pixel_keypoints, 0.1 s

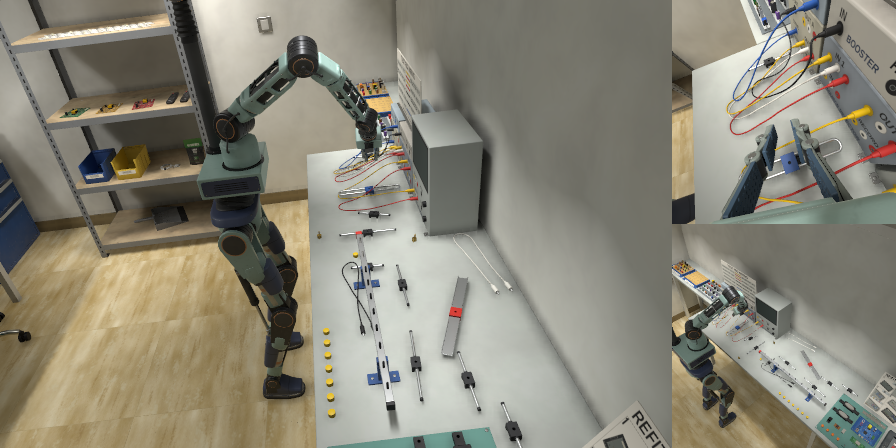R 140 -272 1941, 12 32 94, 99 -5 -11, 26. Base. Camera 994, -10 -83 -55

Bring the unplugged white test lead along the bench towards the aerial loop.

R532376500528398500539397500 B502488500
